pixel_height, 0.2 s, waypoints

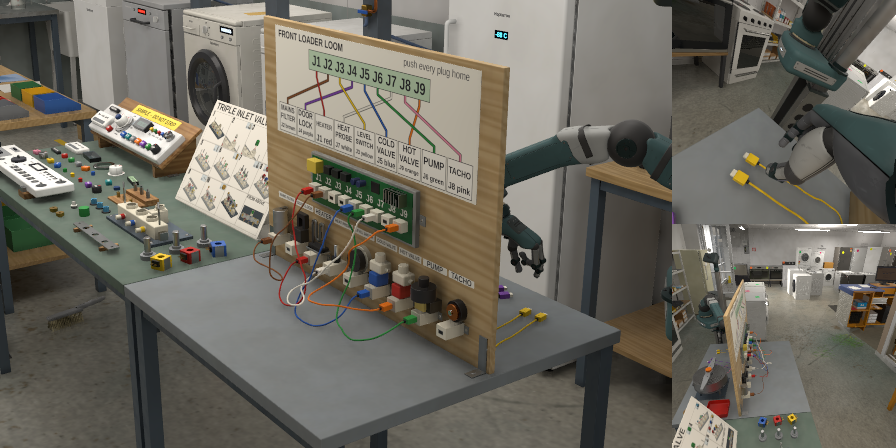R 432 868 2158, 15 97 17, 73 0 -69, 18, tips 15 24 125, 15 70 126, 6 43 74. Base. Camera 995, 0 33 94, 100 1 0

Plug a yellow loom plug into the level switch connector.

R526274114501500500501t500500500i500500500m500501501 B500500500
